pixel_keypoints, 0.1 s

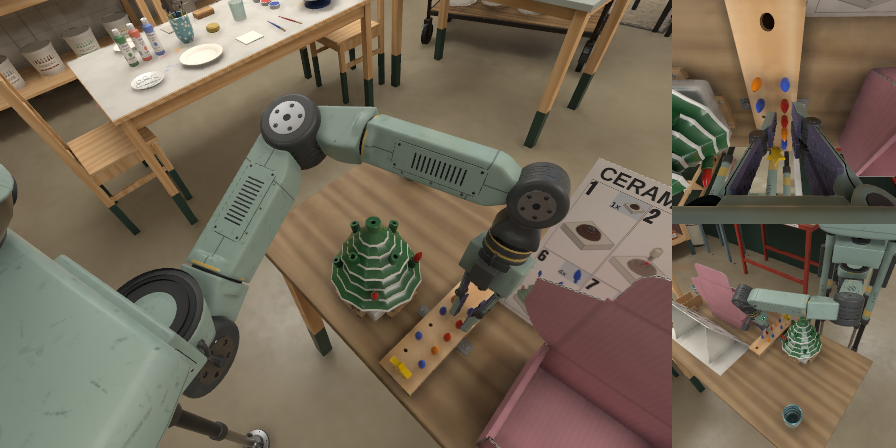R 223 152 595, -15 77 62, 65 55 -52, 19. Base. Camera 650, -11 -62 -78

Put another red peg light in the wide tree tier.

R657558503618619502637642502 B500500500
